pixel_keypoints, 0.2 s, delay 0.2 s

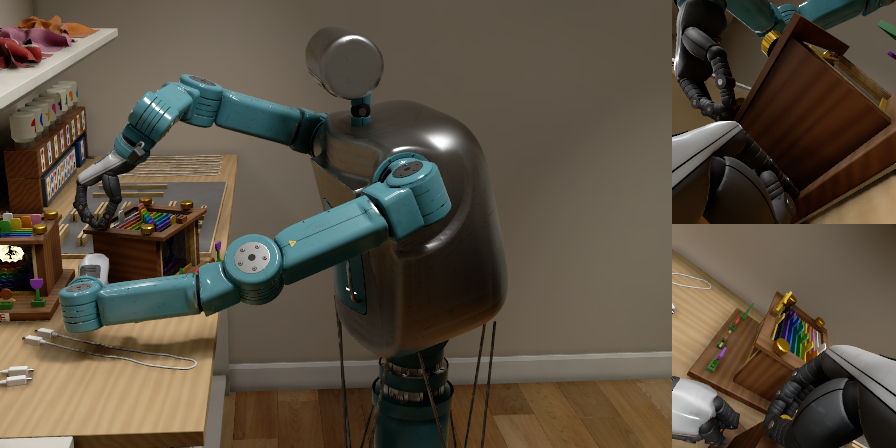R -426 -3 1640, -1 96 29, -98 -6 18, 2, tips 20 44 120, 22 55 122, 6 67 125. L -433 122 1661, -15 43 89, 13 90 -41, 0, tips 21 -44 81, 17 -51 125, 6 -44 75. Base. Camera 638, 1 -96 -30

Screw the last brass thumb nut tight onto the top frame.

R263400502275496502261494504t498494502i500503501m501502500 L261564501267609500266594501t500500500i501504498m500500500 B500500500
